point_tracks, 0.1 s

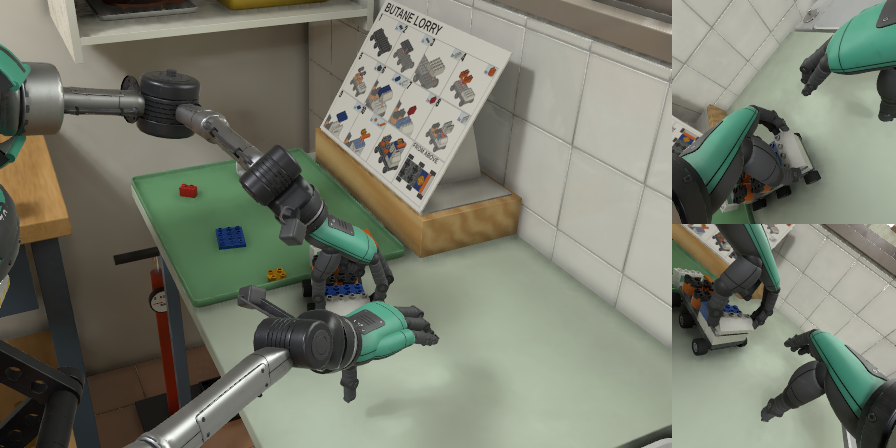R 57 174 932, 20 64 74, 68 -63 36, 96, tips 15 -12 123, 21 106 124, 4 106 125, -13 107 122, -28 104 102. L 18 109 1021, -2 87 50, -99 5 -13, 57, tips 15 -8 125, 24 -81 126, 6 -81 125, -10 -43 56, -22 -42 51. Base. Camera 674, 1 -87 -49
0: (363.1, 306.3, 0.844)
1: (348.9, 391.6, 0.911)
2: (408.9, 327.9, 0.953)
3: (0.015, -0.012, 0.123)
4: (0.021, 0.106, 0.124)
5: (0.004, 0.106, 0.125)
6: (-0.013, 0.107, 0.122)
7: (-0.028, 0.104, 0.102)
10: (350.9, 226.9, 0.962)
11: (320.7, 302.9, 1.016)
12: (375.4, 299.3, 1.026)
13: (0.015, -0.008, 0.125)
14: (0.024, -0.081, 0.126)
15: (0.006, -0.081, 0.125)
16: (-0.010, -0.043, 0.056)
17: (-0.022, -0.042, 0.051)
base: (0.000, 0.000, 0.000)

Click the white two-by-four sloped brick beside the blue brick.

0: (363.0, 306.3, 0.844)
1: (348.8, 391.6, 0.911)
2: (408.8, 327.9, 0.954)
10: (350.2, 226.5, 0.963)
11: (325.2, 302.0, 1.019)
12: (369.6, 299.1, 1.027)
13: (0.018, -0.044, 0.118)
14: (0.022, -0.062, 0.123)
15: (0.005, -0.062, 0.120)
16: (-0.011, -0.042, 0.056)
